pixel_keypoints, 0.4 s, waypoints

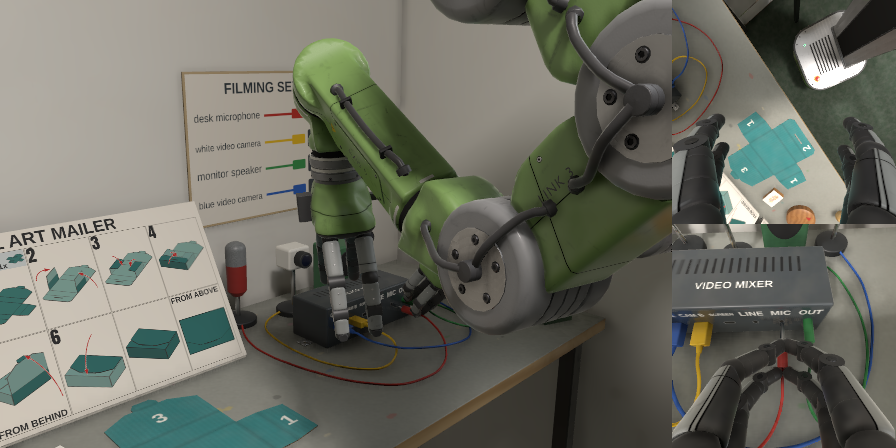R 156 153 1227, -41 67 62, 73 -17 66, 0, tips 19 -4 146, 18 5 148, -18 6 148, -18 -10 148. L 15 88 755, 8 94 33, 14 32 -94, 126, tips 18 74 147, 18 -74 147, -18 -74 147, -18 74 147. Base. Camera 507, 0 -97 -24

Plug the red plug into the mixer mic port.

R606556505572615505579612505t500530479i500455463m500457465r500543467 L504465499521650499503572499 B500500500
